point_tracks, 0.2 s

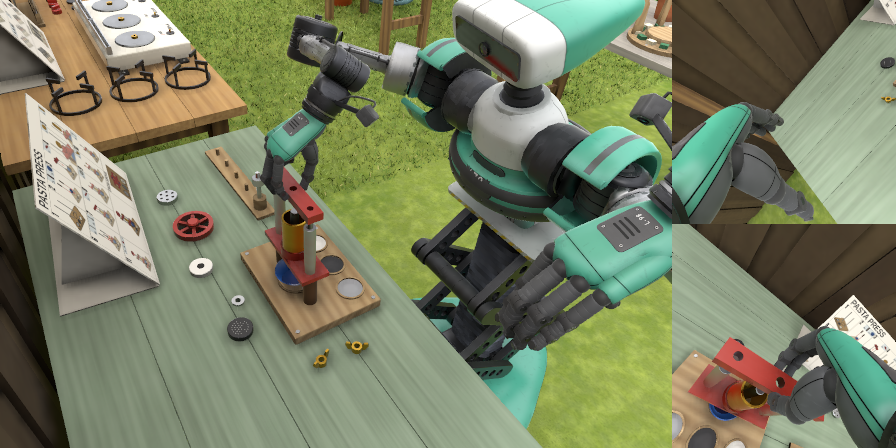R -77 -64 920, -5 73 68, -86 32 -40, 25, tips 15 26 124, 23 65 125, 6 65 125, -10 42 56, -22 42 51. L 226 85 525, -3 74 67, 97 -13 19, 96, tips 15 12 123, 21 -106 124, 4 -106 125, -13 -107 122, -28 -104 102. Base. Camera 1592, 3 -74 -67
0: (290.6, 128.5, 0.838)
1: (302.6, 183.3, 0.929)
2: (279.9, 190.6, 0.911)
3: (0.015, 0.026, 0.124)
4: (0.023, 0.065, 0.125)
5: (0.006, 0.065, 0.125)
6: (-0.010, 0.042, 0.056)
7: (-0.022, 0.042, 0.051)
10: (604.8, 218.1, 0.445)
11: (610.1, 298.1, 0.536)
12: (507.4, 317.1, 0.514)
13: (0.015, 0.012, 0.123)
14: (0.021, -0.106, 0.124)
15: (0.004, -0.106, 0.125)
16: (-0.013, -0.107, 0.122)
17: (-0.028, -0.104, 0.102)
base: (0.000, 0.000, 0.000)

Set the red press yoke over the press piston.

0: (291.5, 132.5, 0.843)
1: (299.6, 187.8, 0.930)
2: (284.6, 192.7, 0.918)
3: (0.016, 0.047, 0.118)
4: (0.022, 0.055, 0.122)
5: (0.005, 0.055, 0.122)
7: (-0.021, 0.041, 0.051)
10: (605.5, 217.7, 0.445)
11: (610.5, 297.8, 0.536)
12: (507.9, 316.7, 0.514)
